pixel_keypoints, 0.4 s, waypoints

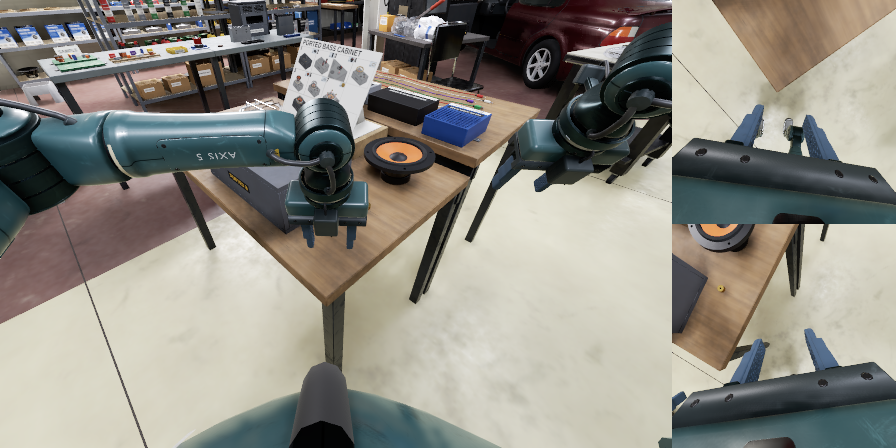R 298 -68 443, 5 33 94, 99 7 -7, 56. L -10 27 467, 2 59 81, 100 3 -4, 56. Base. Head -2 43. Camera 534, 0 -74 -68

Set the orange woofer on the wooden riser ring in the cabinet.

R740366499 L490451499 B525463531
